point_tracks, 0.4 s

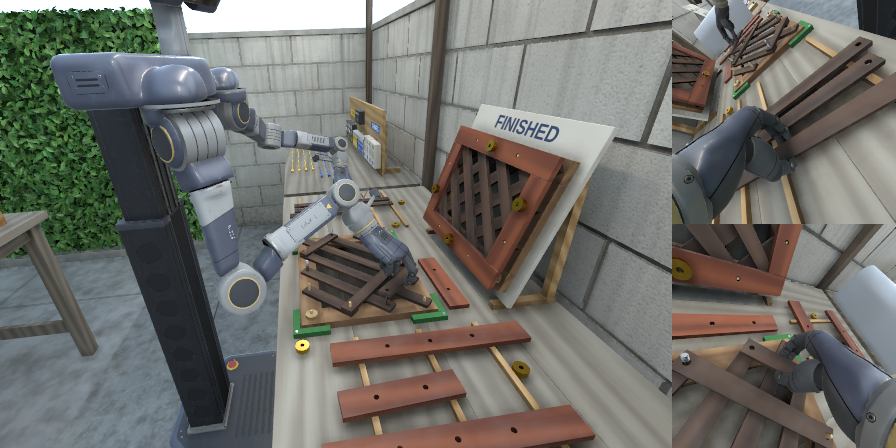R 143 126 804, 14 85 51, 81 20 -55, 26, tips 16 43 124, 24 84 125, 6 84 125, -11 43 56, -22 42 51. L 17 -98 1385, 4 90 43, -12 -42 90, 26, tips 15 -25 124, 24 -65 125, 7 -66 125, -10 -43 56, -22 -42 50. Base. Camera 536, -4 -90 -43
0: (390.3, 233.2, 0.743)
1: (384.6, 271.1, 0.816)
2: (401.3, 276.3, 0.791)
3: (0.016, 0.043, 0.124)
4: (0.024, 0.084, 0.125)
5: (0.006, 0.084, 0.125)
6: (-0.011, 0.043, 0.056)
7: (-0.022, 0.042, 0.051)
10: (337.9, 172.8, 1.333)
11: (338.2, 198.1, 1.405)
12: (339.6, 201.9, 1.364)
13: (0.015, -0.025, 0.124)
14: (0.024, -0.065, 0.125)
15: (0.007, -0.066, 0.125)
16: (-0.010, -0.043, 0.056)
17: (-0.022, -0.042, 0.050)
base: (0.000, 0.000, 0.000)

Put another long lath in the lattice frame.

0: (388.6, 235.0, 0.733)
1: (388.2, 271.1, 0.810)
2: (399.7, 274.7, 0.792)
3: (0.017, 0.052, 0.121)
4: (0.023, 0.079, 0.125)
5: (0.006, 0.079, 0.125)
10: (337.9, 172.9, 1.333)
11: (338.4, 198.8, 1.399)
12: (339.4, 201.4, 1.371)
13: (0.016, -0.036, 0.122)
14: (0.023, -0.060, 0.124)
15: (0.006, -0.061, 0.123)
16: (-0.010, -0.042, 0.056)
17: (-0.021, -0.041, 0.051)
